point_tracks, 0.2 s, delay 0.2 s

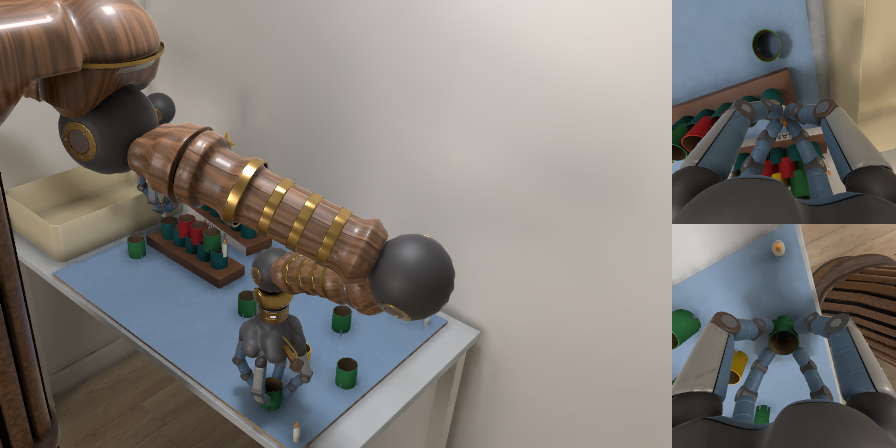R -131 326 1336, -7 86 50, -96 -20 21, 48, tips 0 -34 179, 33 0 179, 0 34 179, -34 0 179. L -470 -50 1792, -10 83 55, -97 -20 12, 9, tips 0 15 177, 15 0 177, 0 -14 177, -14 0 177. Base. Camera 1021, 7 -86 -50
0: (271.4, 338.0, 1.275)
1: (285.9, 388.1, 1.328)
2: (254.6, 379.6, 1.343)
3: (0.000, -0.034, 0.179)
4: (0.033, 0.000, 0.179)
5: (0.000, 0.034, 0.179)
6: (-0.034, 0.000, 0.179)
10: (160.5, 165.6, 1.726)
11: (157.3, 203.4, 1.794)
12: (167.4, 205.5, 1.790)
13: (0.000, 0.015, 0.177)
14: (0.015, 0.000, 0.177)
15: (0.000, -0.014, 0.177)
16: (-0.014, 0.000, 0.177)
base: (0.000, 0.000, 0.000)

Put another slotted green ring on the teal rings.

0: (271.6, 340.1, 1.277)
1: (281.3, 388.7, 1.333)
2: (259.7, 382.8, 1.343)
3: (0.000, -0.028, 0.177)
4: (0.025, 0.000, 0.176)
5: (0.000, 0.024, 0.176)
6: (-0.025, 0.000, 0.176)
10: (160.8, 170.1, 1.734)
11: (157.5, 207.4, 1.801)
12: (167.9, 209.6, 1.798)
13: (0.000, 0.016, 0.177)
14: (0.016, 0.000, 0.177)
15: (0.000, -0.015, 0.177)
16: (-0.015, 0.000, 0.177)
